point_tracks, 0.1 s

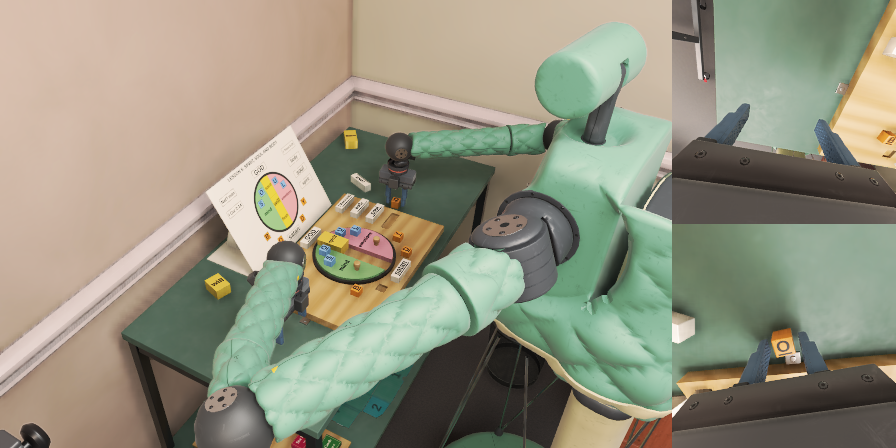R 199 -77 2048, 1 78 62, 92 23 -31, 40. L -108 243 1481, 0 78 62, 49 -54 68, 91. Base. Camera 1236, 0 -78 -62
0: (396.9, 169.6, 1.973)
1: (386.3, 197.8, 2.057)
2: (403.7, 201.9, 2.038)
10: (287.4, 288.2, 1.406)
11: (302.1, 309.2, 1.519)
12: (277.1, 339.6, 1.443)
base: (0.000, 0.000, 0.000)

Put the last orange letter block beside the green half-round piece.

0: (396.9, 169.6, 1.973)
1: (391.8, 199.2, 2.051)
2: (397.6, 200.6, 2.045)
10: (287.3, 288.3, 1.406)
11: (302.1, 309.2, 1.519)
12: (277.0, 339.6, 1.443)
